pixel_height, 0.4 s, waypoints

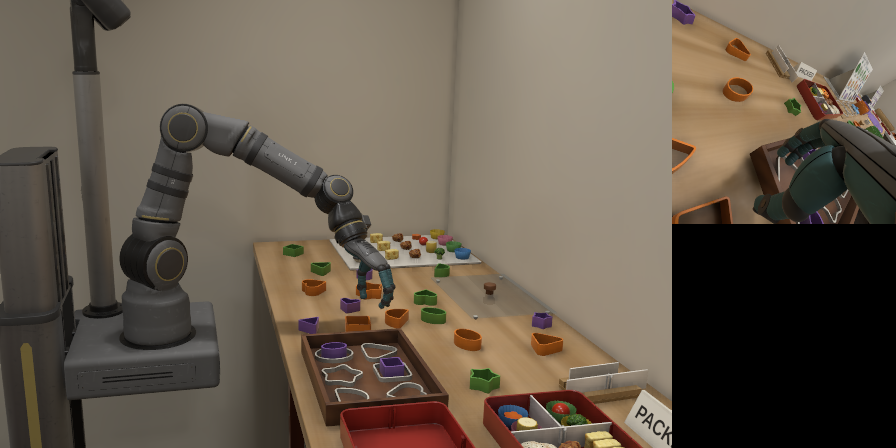R 78 460 1282, 1 100 -2, 65 -2 -76, 47, tips 13 10 104, 18 69 105, 3 70 106. Base. Camera 547, 0 24 97, 100 -1 0

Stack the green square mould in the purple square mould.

R361269087501446501501t500499500i500499500m500500500 B500500500
